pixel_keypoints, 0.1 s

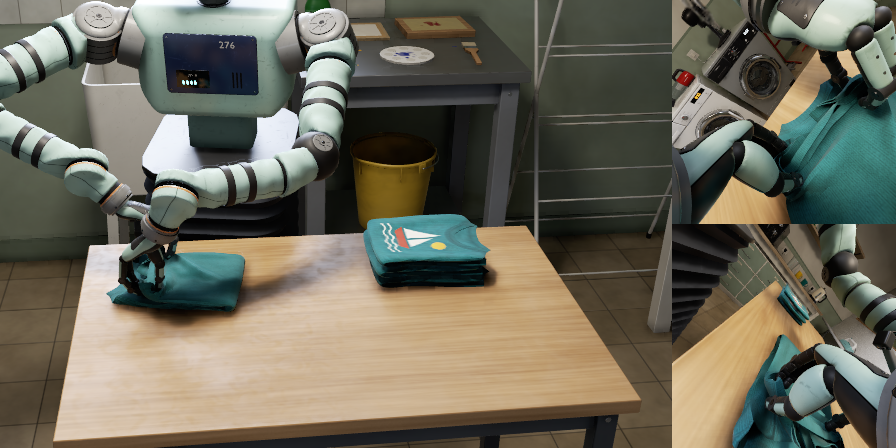R -335 53 1863, 15 92 37, 98 -9 -17, 21, tips 12 22 105, 18 56 106, 4 56 106. L -336 110 1754, 16 88 45, 99 -12 -12, 21, tips 13 -22 105, 18 -56 105, 3 -56 105. Base. Camera 941, 2 -89 -46

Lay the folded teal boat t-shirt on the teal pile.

R311452500311541500334538500t500499500i500501500m500501500 L296501500324588500299591500t500501500i500498500m500498500
